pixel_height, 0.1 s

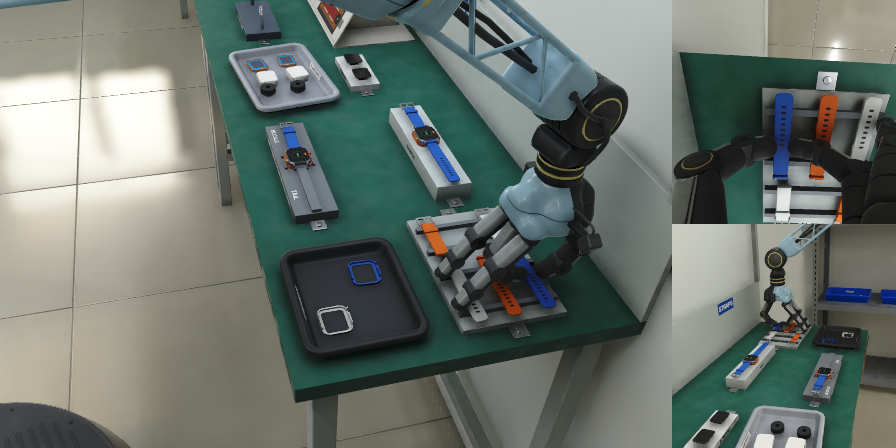R 288 690 714, -1 100 -1, -97 -1 -25, 11, tips 0 -20 158, 30 116 164, 0 14 160, -30 117 163. Camera 712, 2 64 76, 100 -2 0

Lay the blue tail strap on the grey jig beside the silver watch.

R530269034500500499489t500502499i500495504m500497499r500492505
